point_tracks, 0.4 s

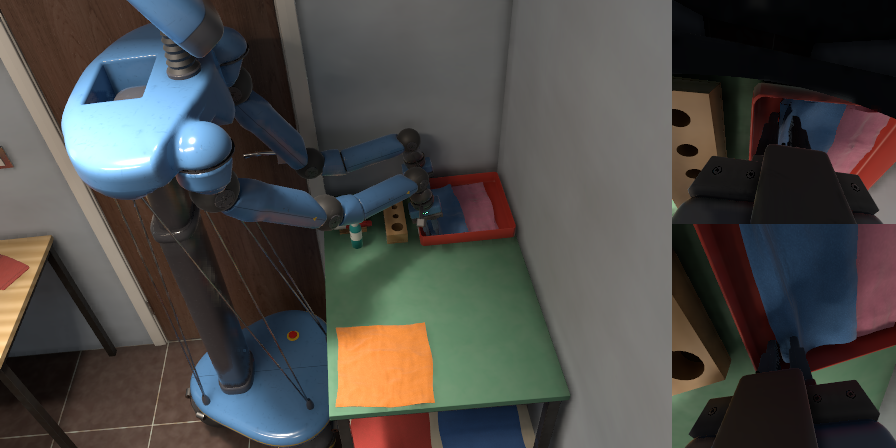R 303 22 1960, 31 68 67, 95 -25 -20, 18. L 297 -110 2095, 31 68 66, 95 -25 -20, 18. Base. Camera 2217, -11 -71 -69
0: (422.8, 203.5, 1.880)
1: (425.2, 231.5, 1.963)
2: (437.1, 228.5, 1.956)
10: (415.2, 163.8, 2.016)
11: (428.7, 188.8, 2.092)
12: (417.8, 191.7, 2.099)
base: (0.000, 0.000, 0.000)

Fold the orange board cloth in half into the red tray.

0: (424.0, 199.1, 1.869)
1: (425.4, 227.7, 1.952)
2: (437.4, 225.0, 1.946)
10: (416.1, 159.9, 2.005)
11: (428.9, 185.4, 2.082)
12: (417.8, 188.1, 2.088)
